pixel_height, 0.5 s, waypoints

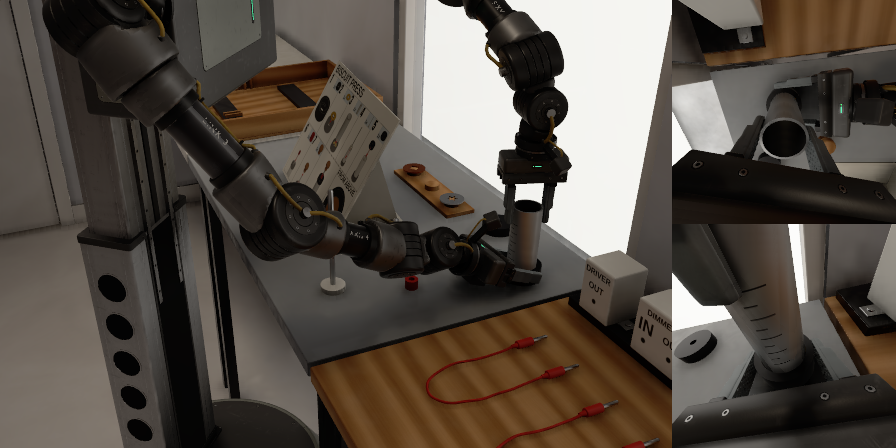R 326 728 1170, 83 41 39, 42 1 -91, 73. L 328 622 1172, -1 100 0, -100 -1 -4, 54. Base. Camera 748, -1 47 88, 100 2 0

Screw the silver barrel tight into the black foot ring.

R519265020499500500490 L526215126500533500490 B500500500
